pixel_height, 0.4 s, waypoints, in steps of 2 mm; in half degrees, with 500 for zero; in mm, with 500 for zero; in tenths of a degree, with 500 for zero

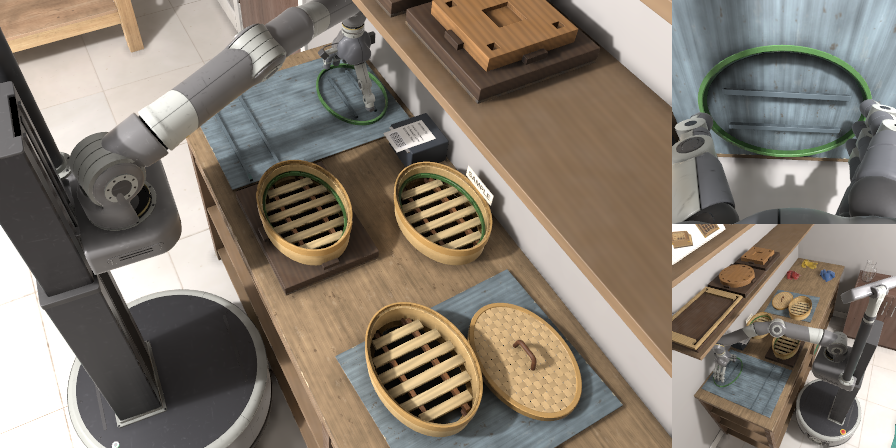R 41 1261 1475, 0 100 0, -44 0 90, 152, tips 0 -106 167, 30 104 169, 0 104 170, -30 104 170. Base. Camera 2134, 0 79 61, 100 0 0

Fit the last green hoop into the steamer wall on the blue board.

R351091421500500500500t500498498i500502498m500502499r500502498 B500500500
